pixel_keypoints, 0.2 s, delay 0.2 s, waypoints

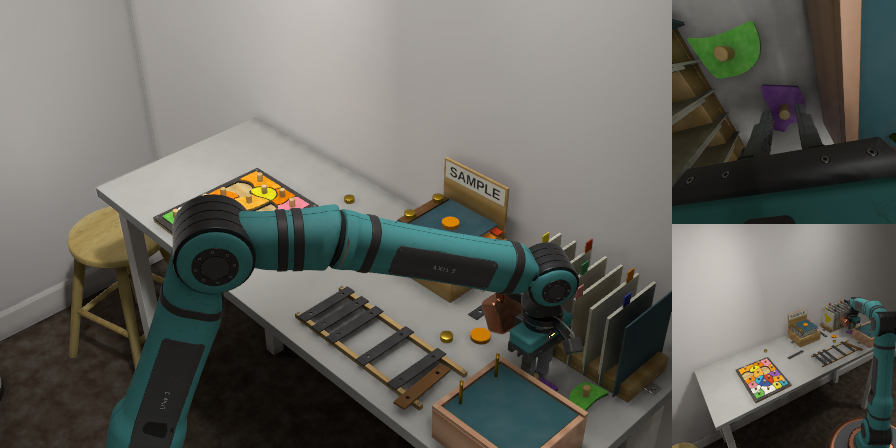R 355 265 1637, 4 81 58, -77 39 -50, 30. Base. Camera 1212, -4 -81 -58

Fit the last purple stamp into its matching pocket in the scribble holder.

R702648502700719498692726507 B500500500
